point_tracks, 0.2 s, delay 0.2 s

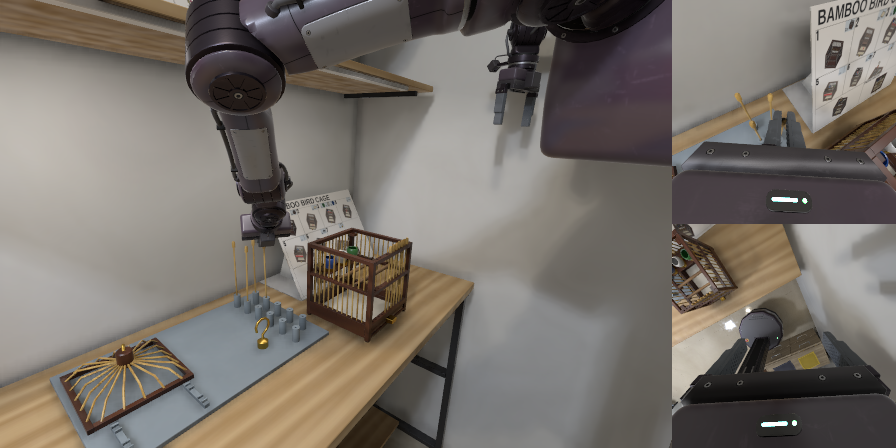R 462 -269 868, -4 96 27, 86 -11 50, 110. L -186 45 853, -24 43 87, 95 -7 30, 7. Base. Camera 487, 4 -96 -27
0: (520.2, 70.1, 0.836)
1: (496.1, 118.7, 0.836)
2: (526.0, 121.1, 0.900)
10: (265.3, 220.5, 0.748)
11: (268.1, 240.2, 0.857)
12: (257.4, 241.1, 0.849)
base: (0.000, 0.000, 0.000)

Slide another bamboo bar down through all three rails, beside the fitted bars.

0: (520.2, 70.0, 0.835)
1: (496.2, 118.6, 0.835)
2: (526.0, 121.0, 0.900)
10: (266.7, 187.0, 0.724)
11: (269.3, 211.7, 0.832)
12: (259.4, 212.3, 0.826)
